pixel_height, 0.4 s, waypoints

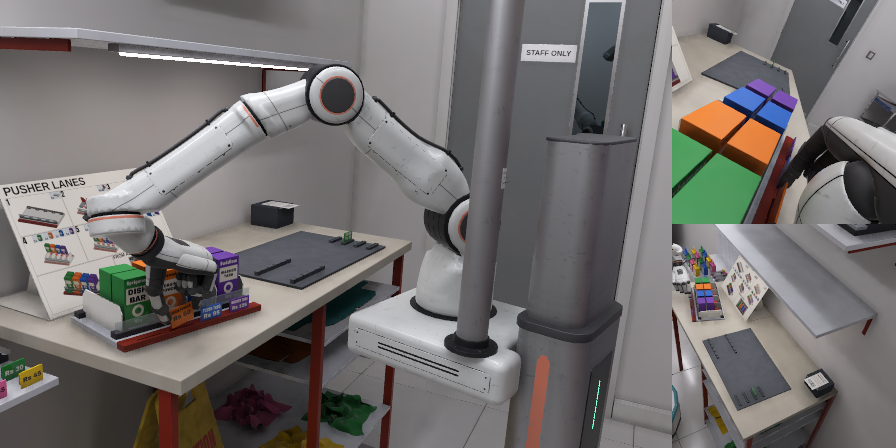R -285 454 1190, -3 97 25, 65 -18 74, 30, tips 21 31 176, 21 101 178, 9 64 89, -14 61 79, -31 59 72. Base. Camera 513, 1 22 98, 100 -5 0

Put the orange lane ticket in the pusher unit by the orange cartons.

R179311050500499501484t502516497i502485497m500500500r500500500l501500500 B500500500
